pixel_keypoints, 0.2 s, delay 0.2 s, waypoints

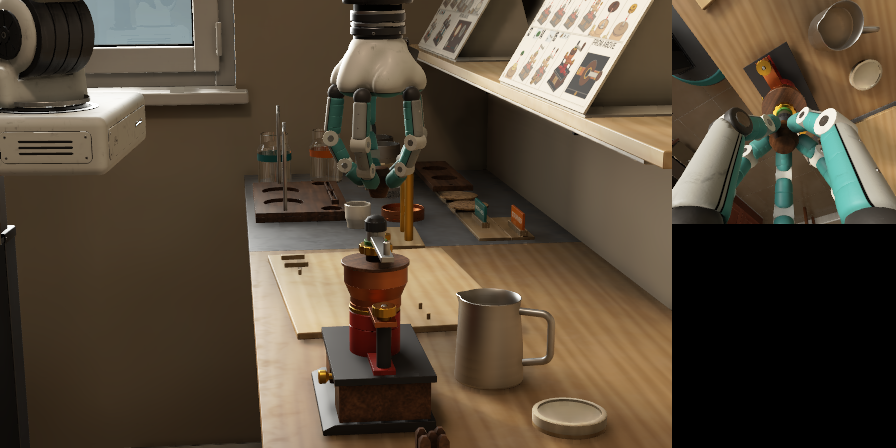R 47 -58 1224, 1 97 23, 22 22 -95, 24, tips 0 -20 147, 19 -6 147, 12 16 147, -12 16 146, -19 -6 146. Base. Camera 488, -1 -97 -22

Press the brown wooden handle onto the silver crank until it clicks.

R549278425544448421554456432t500509496i488504493m492489493r507490494l511504494 B500499500
